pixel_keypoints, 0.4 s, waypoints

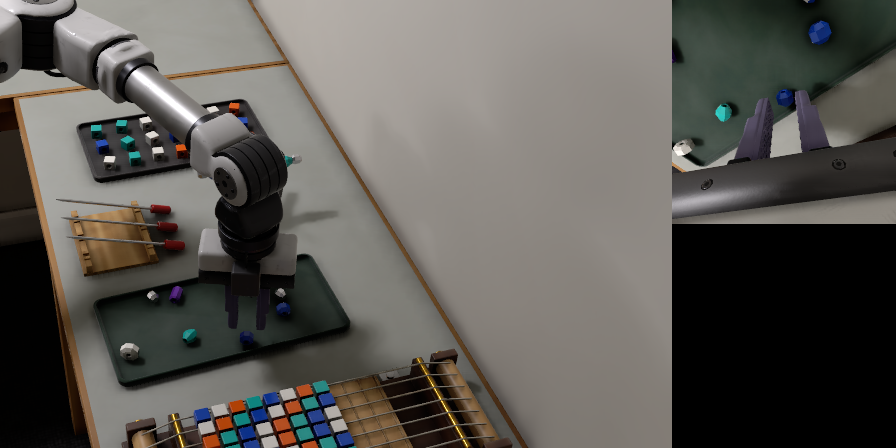R -109 114 1243, -7 77 64, 100 6 3, 23. Base. Camera 930, 7 -77 -64

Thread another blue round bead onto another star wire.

R411552515394659513428661513 B500500500
